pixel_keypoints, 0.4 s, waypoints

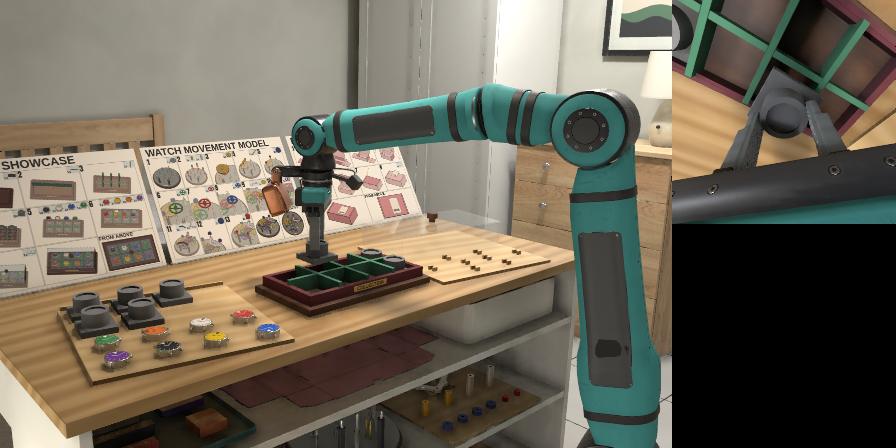R -40 36 1469, -1 97 23, -13 23 -96, 47. Base. Camera 485, 1 -97 -23

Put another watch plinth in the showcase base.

R510439533511514530509525535 B500500500
